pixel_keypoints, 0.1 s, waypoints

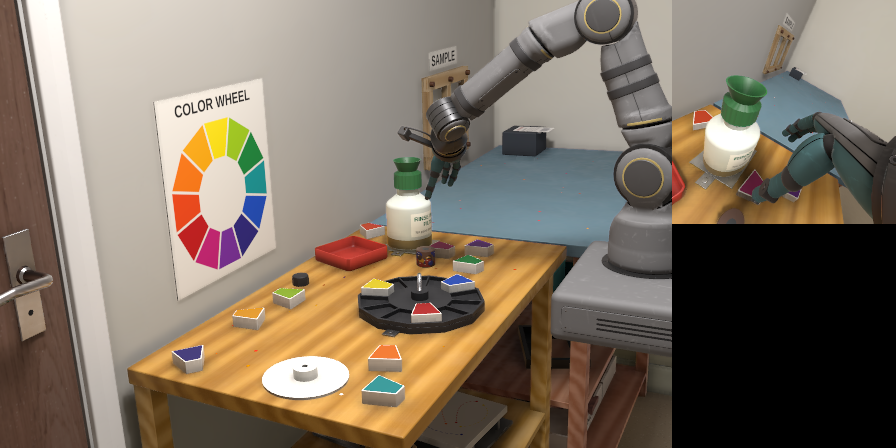R 206 -75 1603, -20 83 52, 51 -36 78, 77, tips 13 -5 104, 18 84 105, 3 84 105. Base. Camera 552, -6 -96 -29

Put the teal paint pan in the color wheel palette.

R610352465597451463598420467t500500500i500500501m500501500 B501500499
